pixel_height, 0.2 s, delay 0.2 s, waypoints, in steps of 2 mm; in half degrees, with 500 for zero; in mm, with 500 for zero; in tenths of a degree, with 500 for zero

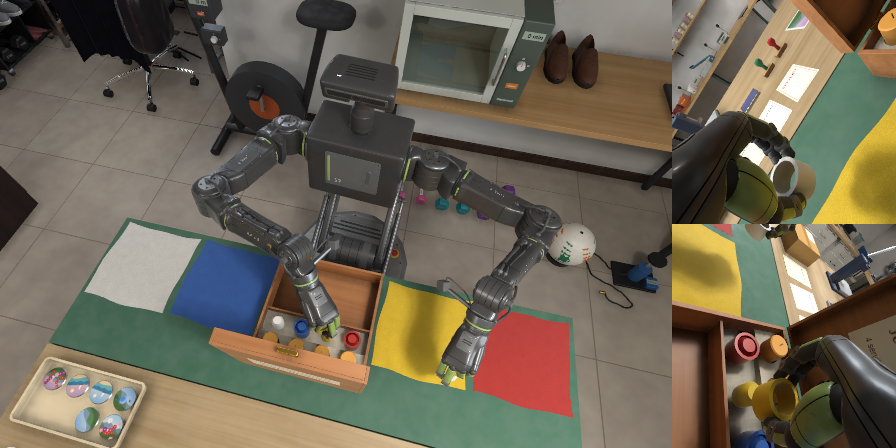R -23 984 335, -11 98 -14, 63 -4 -77, 37, tips 15 20 124, 24 71 125, 7 72 125, -10 43 56, -22 42 51. L 285 987 226, 6 98 -20, 60 12 79, 36, tips 15 -20 124, 24 -70 125, 6 -72 125, -10 -43 56, -22 -42 51. Base. Camera 1864, 1 84 54, 100 -1 0

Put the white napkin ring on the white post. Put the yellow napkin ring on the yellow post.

R326326433499499500486t501515497i499491498m500494498r500499500l500500500 L447364440500500500486t501486497i499505499m500507498r500500500l501501501 B500500500
